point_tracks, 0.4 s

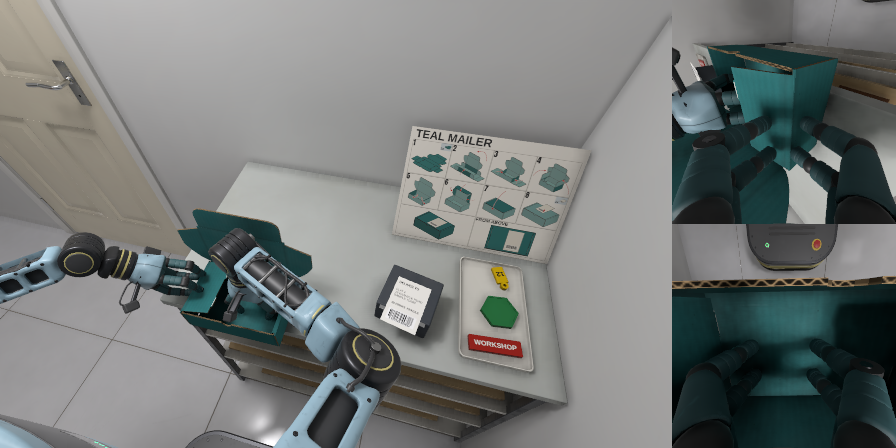R -184 191 790, 1 63 77, -97 -18 17, 52, tips 18 -34 131, 19 34 131, -19 34 131, -19 -34 131. L -317 134 766, 75 34 56, -66 33 68, 28, tips 18 24 129, 19 -20 128, -19 -16 127, -19 15 127. Base. Camera 1548, -1 -63 -78
0: (245.3, 278.6, 0.697)
1: (271.0, 308.0, 0.784)
2: (242.4, 301.0, 0.796)
3: (0.018, -0.034, 0.131)
4: (0.019, 0.034, 0.131)
5: (-0.019, 0.034, 0.131)
6: (-0.019, -0.034, 0.131)
10: (138.6, 267.6, 0.699)
11: (191.6, 284.1, 0.782)
12: (199.6, 279.6, 0.750)
13: (0.018, 0.024, 0.129)
14: (0.019, -0.020, 0.128)
15: (-0.019, -0.016, 0.127)
16: (-0.019, 0.015, 0.127)
base: (0.000, 0.000, 0.000)

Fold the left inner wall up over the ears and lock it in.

0: (246.6, 281.0, 0.704)
1: (271.4, 309.9, 0.791)
2: (244.2, 303.3, 0.803)
3: (0.019, -0.034, 0.131)
4: (0.019, 0.031, 0.131)
5: (-0.019, 0.039, 0.131)
10: (157.3, 272.5, 0.677)
11: (190.8, 285.3, 0.791)
12: (213.4, 285.8, 0.761)
13: (0.018, 0.032, 0.132)
14: (0.019, -0.034, 0.132)
15: (-0.019, -0.029, 0.131)
16: (-0.019, 0.031, 0.131)
